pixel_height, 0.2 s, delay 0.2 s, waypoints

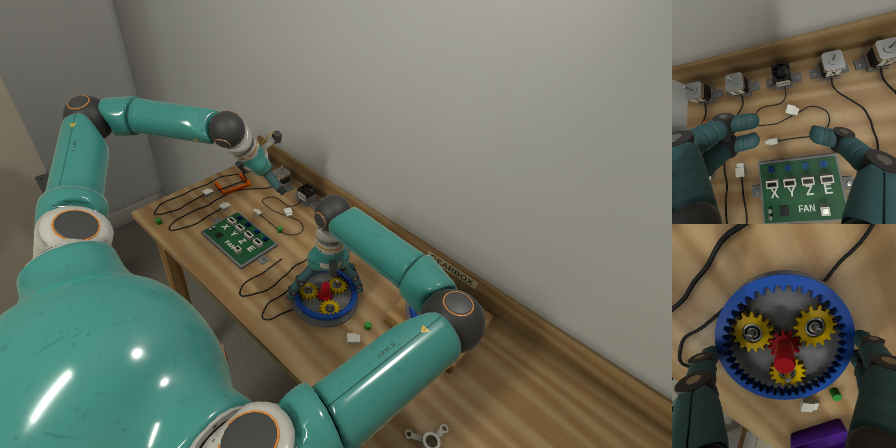R 42 751 579, 0 100 -1, 97 0 25, 126, tips 0 -80 143, 12 80 143, -12 80 143. L -102 637 835, 34 83 43, 58 17 -79, 49, tips 0 34 130, 12 -32 131, -12 -32 131. Base. Camera 782, 6 68 73, 100 -9 0

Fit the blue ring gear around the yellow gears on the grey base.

R324291023501500501500t500517506i500486505m500487505 L273178145500501500501t500500500i500500500m500500500 B500500500
